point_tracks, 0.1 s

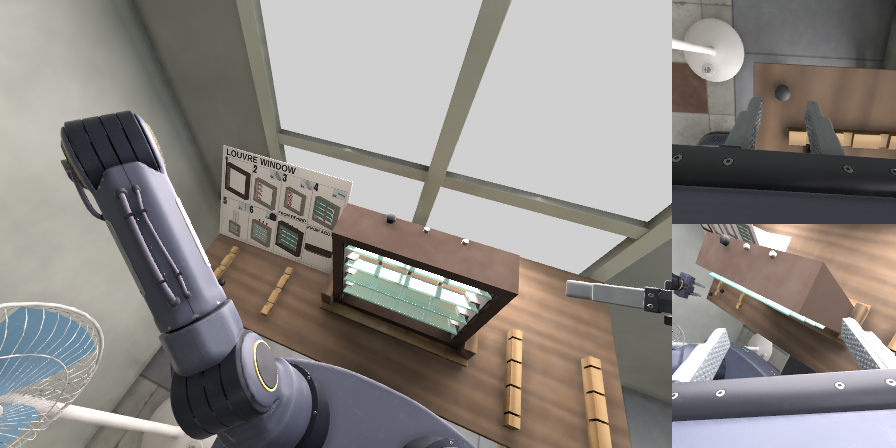R 358 92 403, -50 2 87, 86 15 49, 110. L -437 146 837, -22 54 81, 42 -70 58, 42. Base. Camera 819, 0 -62 -78
0: (748.4, 312.4, 0.299)
1: (575.7, 288.6, 0.371)
2: (616.5, 292.4, 0.435)
10: (170.6, 255.7, 0.739)
11: (188.0, 266.0, 0.854)
12: (172.4, 283.6, 0.819)
base: (0.000, 0.000, 0.000)

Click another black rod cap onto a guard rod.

0: (748.3, 312.3, 0.299)
1: (575.8, 288.6, 0.371)
2: (616.5, 292.3, 0.435)
10: (172.0, 258.0, 0.748)
11: (188.8, 267.6, 0.864)
12: (173.9, 285.4, 0.829)
